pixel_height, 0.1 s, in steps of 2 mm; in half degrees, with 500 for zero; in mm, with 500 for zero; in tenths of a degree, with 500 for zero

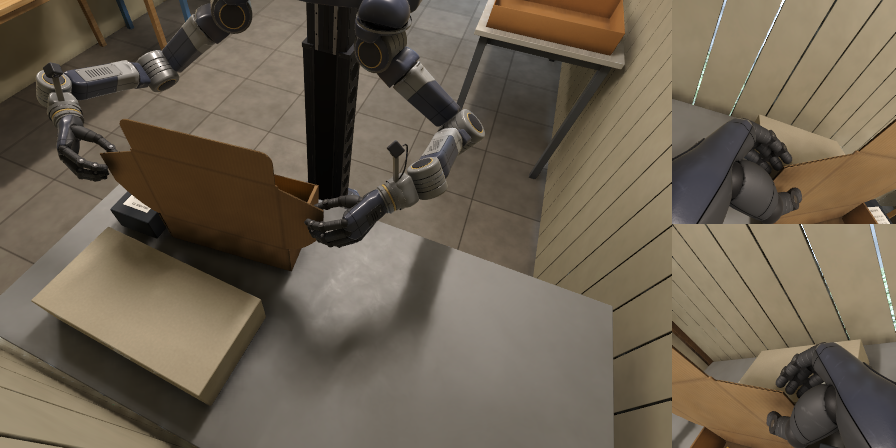R -483 600 594, 89 37 -28, -29 -3 -96, 29, tips 15 25 124, 21 69 125, 4 69 126, -13 70 122, -28 72 109. L -20 602 456, -89 37 25, 29 3 96, 29, tips 15 -25 124, 21 -69 125, 4 -69 125, -12 -70 121, -28 -72 109. Base. Camera 1642, 3 81 59, 100 -4 0

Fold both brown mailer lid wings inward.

R107160521501500499491t500504500i500496500m500494500r500495500l500495500 L315215520501500499490t500495500i500505500m500505500r500505500l500505500 B500500500
